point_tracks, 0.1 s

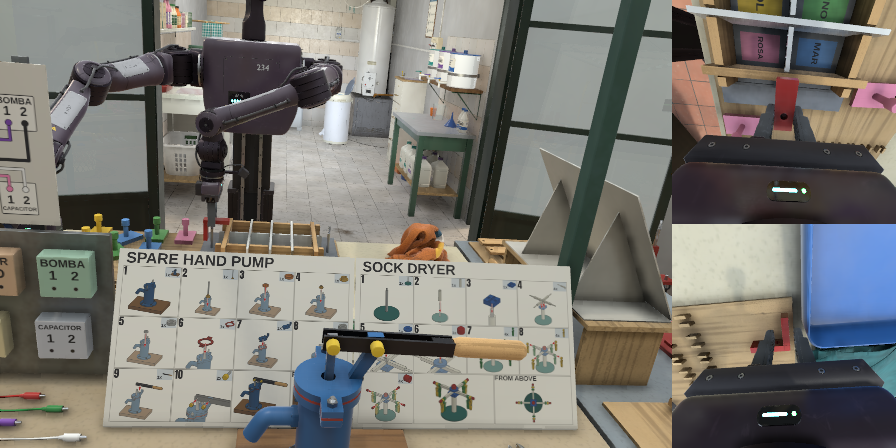R -707 101 1300, -8 94 34, -99 -4 -11, 27. L -356 -11 1572, -8 94 34, 9 35 -93, 26. Base. Camera 664, 8 -94 -34
0: (32.1, 218.1, 1.259)
1: (48.1, 265.9, 1.302)
2: (27.2, 265.2, 1.297)
10: (211.4, 179.1, 1.531)
11: (210.3, 222.1, 1.550)
12: (212.2, 216.7, 1.593)
base: (0.000, 0.000, 0.000)

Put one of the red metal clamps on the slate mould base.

0: (32.0, 218.2, 1.259)
1: (48.0, 265.9, 1.302)
2: (27.1, 265.3, 1.297)
10: (211.4, 183.1, 1.535)
11: (210.8, 224.4, 1.566)
12: (211.7, 222.0, 1.585)
